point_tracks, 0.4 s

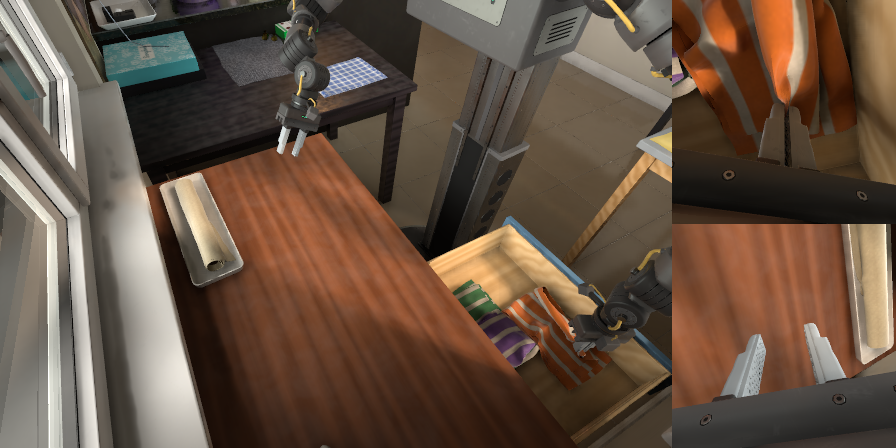R -135 -209 1059, -35 85 39, -77 -2 -64, 39. L 601 300 918, 2 66 75, 100 2 -4, 2. Camera 1606, -1 -65 -76
0: (300.8, 108.0, 1.012)
1: (296.2, 150.6, 1.078)
2: (278.4, 147.6, 1.040)
10: (605.7, 323.0, 0.828)
11: (584.6, 345.6, 0.918)
12: (575.3, 345.3, 0.918)

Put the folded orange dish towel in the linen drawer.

10: (609.6, 322.2, 0.822)
11: (587.2, 344.8, 0.913)
12: (578.9, 344.6, 0.913)
